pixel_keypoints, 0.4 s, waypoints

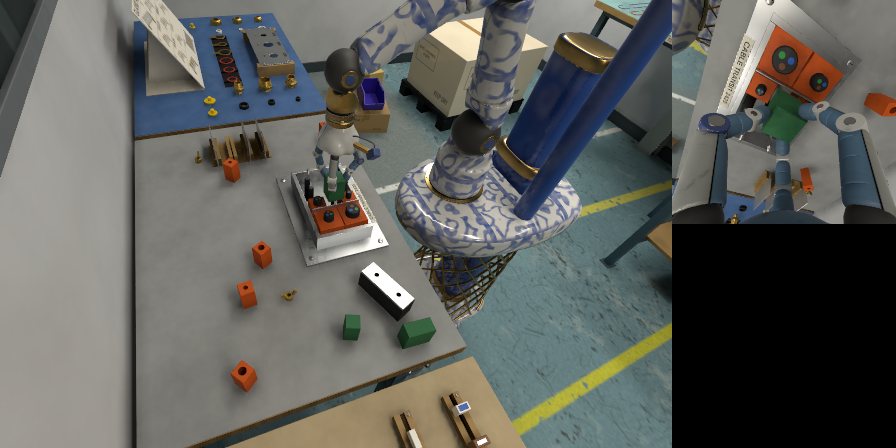R -3 -106 831, -7 67 74, -93 21 -29, 39, tips 0 -26 146, 25 13 146, -25 13 146. Base. Camera 705, 7 -64 -77

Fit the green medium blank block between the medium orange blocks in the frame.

R501374517506436512489441518t500504498i492497497m508496497 B500500500
